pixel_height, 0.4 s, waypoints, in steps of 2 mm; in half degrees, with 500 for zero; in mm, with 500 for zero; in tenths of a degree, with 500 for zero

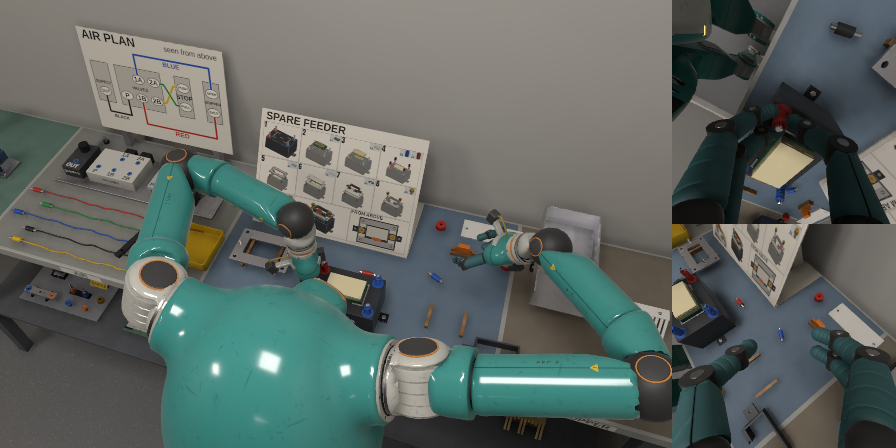R 259 1011 756, -40 74 54, 81 0 59, 60, tips 0 -39 145, 12 38 146, -12 38 146. L -85 1099 718, 8 100 -5, -19 6 98, 3, tips 0 11 146, 12 -14 147, -12 -5 145. Base. Camera 2054, -2 77 64, 100 3 0

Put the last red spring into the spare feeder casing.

R471250521500500500501t500501500i500500500m500500500 L312289479500500500514t500509500i500490500m500488501 B500500500
